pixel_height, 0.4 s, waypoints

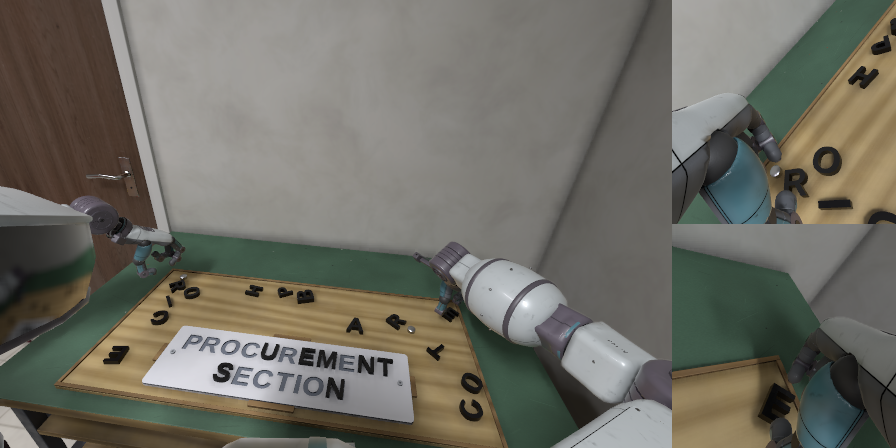R 384 643 720, -2 100 0, 79 2 62, 29, tips 24 24 134, 25 92 135, 9 54 92. L -503 574 766, 0 100 0, -54 0 -84, 23, tips 24 -28 134, 25 -88 135, 9 -54 93. Base. Camera 689, 2 46 89, 100 -5 0

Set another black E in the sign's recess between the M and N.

R450309030501503499501t500500500i500500500m500500500 L162268116500500500500t500501500i500500500m500500500 B500500500
